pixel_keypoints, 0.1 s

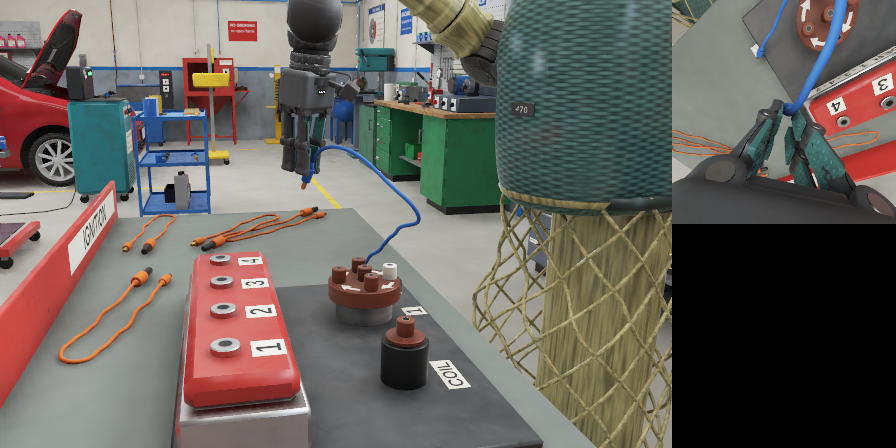R -57 -103 978, -11 94 33, -59 21 -78, 14. Base. Camera 384, 0 -97 -25

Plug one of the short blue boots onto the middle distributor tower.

R476301477483415460476417471 B500500500
